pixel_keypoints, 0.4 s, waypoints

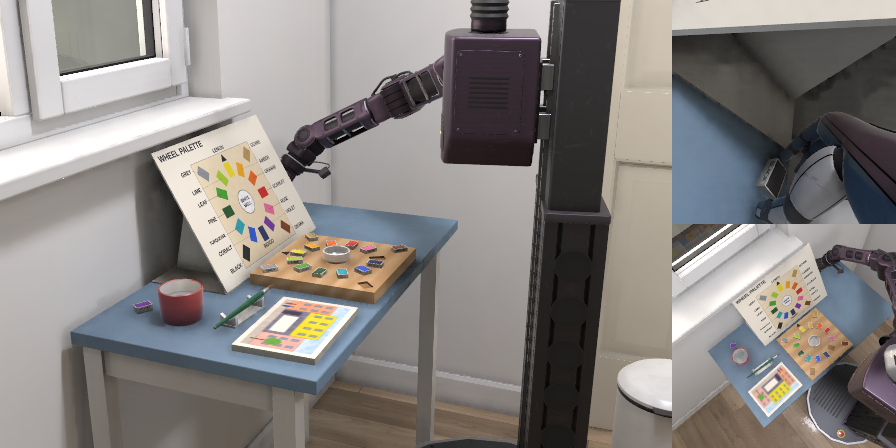R -162 -29 2020, -22 83 51, -71 22 -67, 29, tips 12 11 105, 12 67 105, 6 37 62, -8 34 55, -18 33 50. Base. Camera 623, -1 -95 -31

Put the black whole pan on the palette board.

R443419500440479499427484501t501507500i500492500m500500499r500500500l500500500 B500500500
